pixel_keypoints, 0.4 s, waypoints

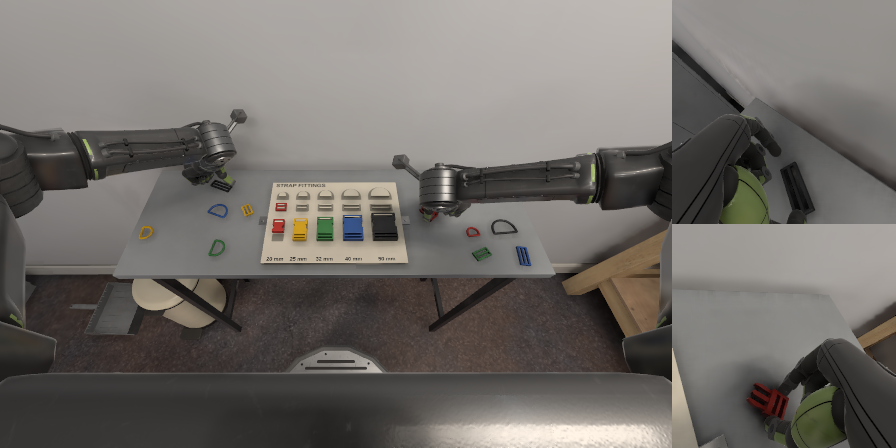R 244 -26 677, -3 52 86, 77 -54 35, 12, tips 15 28 124, 15 65 125, 7 45 63, -10 42 56, -22 42 51. L -316 -119 720, 4 42 91, 92 34 -20, 39, tips 15 -10 115, 15 -84 116, 6 -43 74, -10 -41 66, -21 -39 60. Base. Head 0 57. Camera 573, 0 -54 -84

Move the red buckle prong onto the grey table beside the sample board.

R614438502592487505597480499t500509498i501491498m500500500r500500500l500500500 L359389505393439503372428505t500500500i500500500m500500500r500500499l500500499 B500500500
